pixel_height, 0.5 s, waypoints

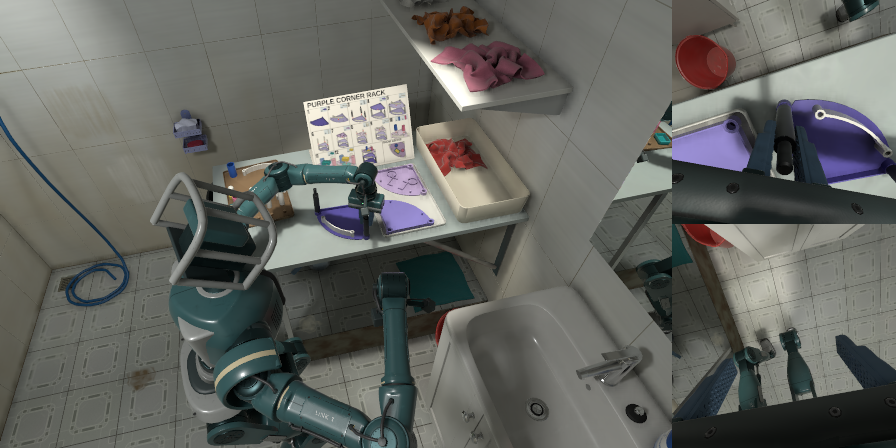R 77 983 517, 0 100 0, 20 0 -98, 110. L 41 1078 991, 0 100 0, -95 0 32, 20. Base. Camera 1165, -4 74 67, 100 6 0

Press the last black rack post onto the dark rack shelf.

R389333181500500499500 L366223068499500500480 B500500500
